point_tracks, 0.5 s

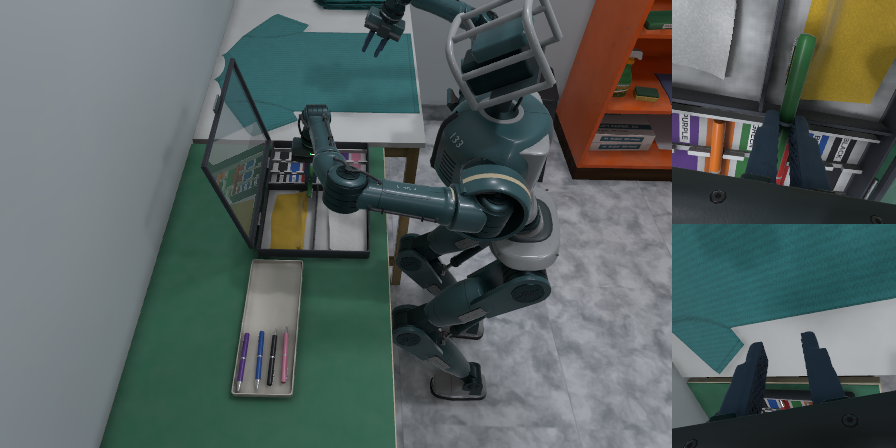R 107 -530 1724, -38 56 73, 92 34 21, 30. L -70 -129 1564, -10 66 75, -99 -9 -6, 10. Base. Camera 1148, 0 -66 -75
0: (387.7, 16.2, 1.636)
1: (362.6, 45.7, 1.718)
2: (377.3, 52.3, 1.729)
10: (312.8, 143.1, 1.474)
11: (304.3, 175.7, 1.563)
12: (315.3, 176.7, 1.564)
base: (0.000, 0.000, 0.000)

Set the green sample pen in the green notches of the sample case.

0: (387.8, 16.2, 1.636)
1: (362.7, 45.7, 1.718)
2: (377.4, 52.3, 1.729)
10: (322.7, 121.3, 1.539)
11: (315.6, 153.8, 1.629)
12: (322.6, 154.5, 1.630)
